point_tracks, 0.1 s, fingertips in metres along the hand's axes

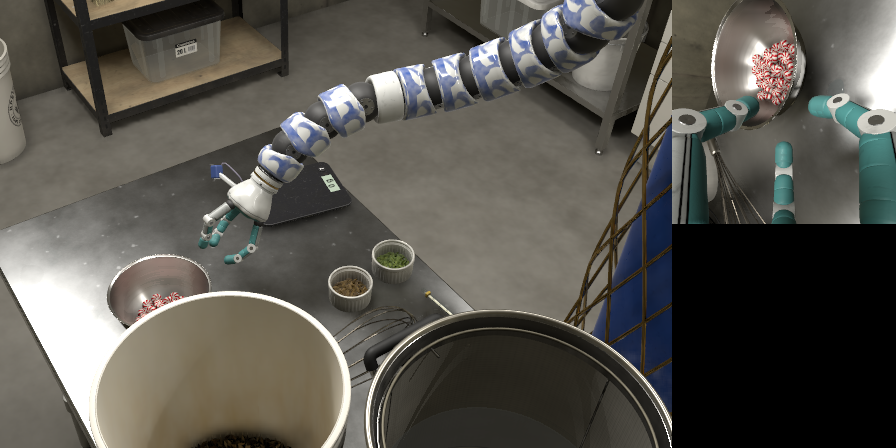R -231 44 1579, -60 78 15, 56 27 78, 50, tips 0 -33 146, 29 17 146, -29 16 146. Camera 1233, 3 -74 -67
0: (252.2, 196.9, 1.561)
1: (203.5, 241.0, 1.552)
2: (227.8, 250.2, 1.607)
3 thumb: (0.000, -0.033, 0.146)
4 index: (0.029, 0.017, 0.146)
5 middle: (-0.029, 0.016, 0.146)

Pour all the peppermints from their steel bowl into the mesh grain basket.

0: (242.1, 215.8, 1.576)
1: (196.0, 260.0, 1.573)
2: (215.0, 266.8, 1.616)
3 thumb: (0.000, -0.028, 0.145)
4 index: (0.022, 0.013, 0.145)
5 middle: (-0.022, 0.013, 0.145)
